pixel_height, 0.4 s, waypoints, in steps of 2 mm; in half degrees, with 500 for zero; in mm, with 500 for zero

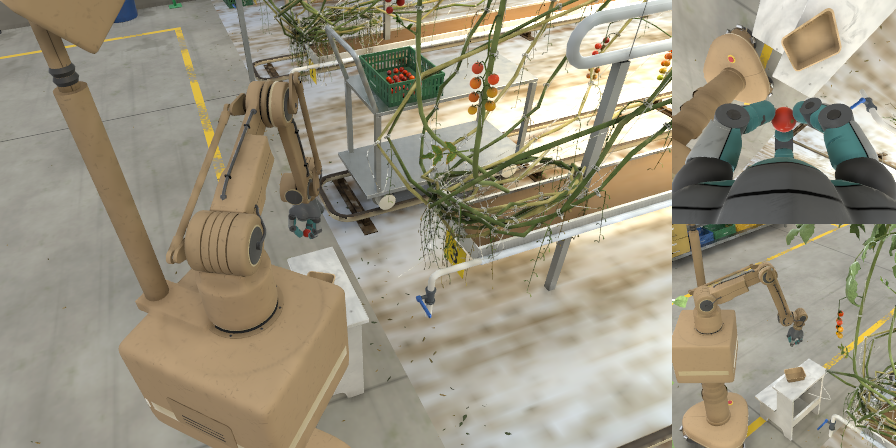R -153 1048 1208, -7 98 -18, 95 12 28, 23, tips 0 -22 119, 19 11 118, -19 11 118. Camera 1874, -4 65 76, 100 6 0

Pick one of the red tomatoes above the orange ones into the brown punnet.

R307234405500500500485t500505497i494497497m505495496
